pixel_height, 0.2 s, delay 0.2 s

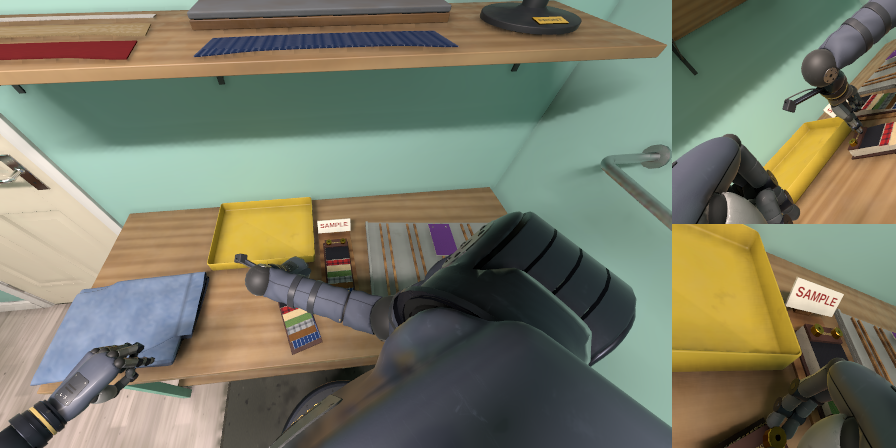R -130 747 362, 0 100 0, 56 0 83, 13, tips 15 31 124, 24 60 125, 7 58 126, -10 42 56, -22 42 51. L -400 605 104, 22 87 44, -40 50 -77, 0, tips 21 -44 80, 18 -48 125, 6 -44 75, -10 -40 66, -22 -38 60. Base. Head -42 52. Camera 795, 0 79 62, 100 0 0

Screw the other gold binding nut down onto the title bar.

R294278051500448500511t500493500i500507499m500508499r500500501l500500500 L146360190t500500500i500500500m500500500r500501501l500500500 B500500500
